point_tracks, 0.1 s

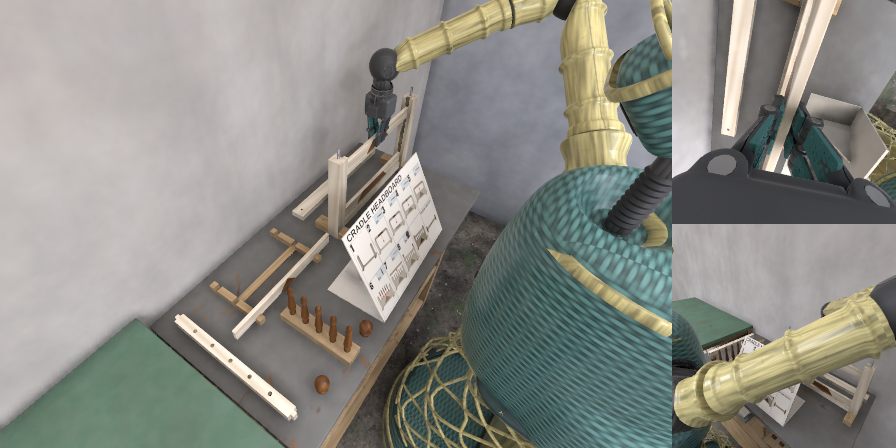R 131 -279 1151, -1 67 74, 82 43 -38, 12. Base. Camera 919, 2 -68 -74
0: (379.6, 101.8, 1.062)
1: (371.5, 134.6, 1.157)
2: (380.0, 137.9, 1.145)
base: (0.000, 0.000, 0.000)

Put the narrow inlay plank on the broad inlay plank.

0: (378.3, 115.8, 1.097)
1: (371.9, 147.1, 1.189)
2: (377.0, 149.3, 1.182)
